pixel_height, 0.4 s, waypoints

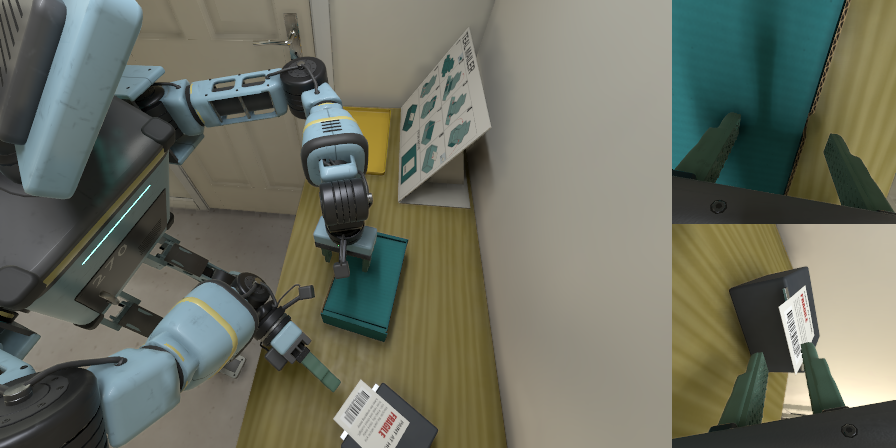R -43 583 61, 72 34 -60, 26 -94 -21, 30. L -8 586 293, 0 100 0, -95 0 31, 73. Base. Camera 668, -5 83 55, 100 5 0

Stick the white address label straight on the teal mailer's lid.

R347398083500500500500 L363263127501500501439 B500500500
